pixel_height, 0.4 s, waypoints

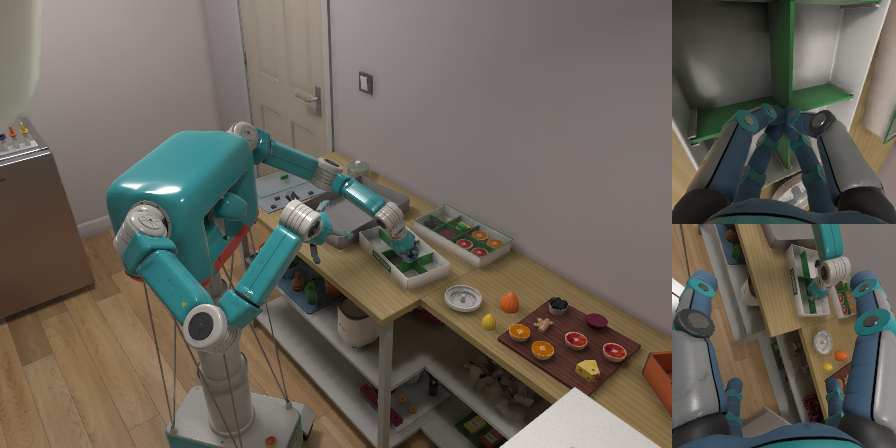R -55 762 1152, 18 64 75, 97 4 -26, 126, tips 0 -73 123, 72 0 123, 0 72 123, -72 0 123. L 221 1117 1520, 39 90 20, 24 -31 92, 0, tips 0 7 124, 7 0 123, 0 -7 124, -7 0 125. Base. Camera 1172, -2 54 84, 100 3 0

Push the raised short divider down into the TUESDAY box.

R322231410 L411254065500500501519t500509499i510500500m500490500r491500499 B500500500
